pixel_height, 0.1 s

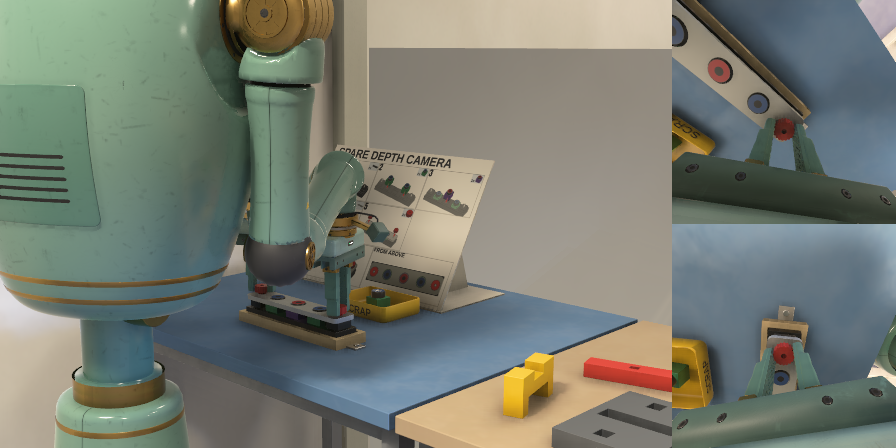R 0 433 1580, 1 100 0, -45 0 -89, 24. L -134 431 1722, 0 100 -1, -96 0 27, 24. Base. Camera 496, 0 18 98, 100 1 0

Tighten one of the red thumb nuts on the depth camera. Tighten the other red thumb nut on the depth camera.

R337305062500556500476 L261283065500553500476 B500500500
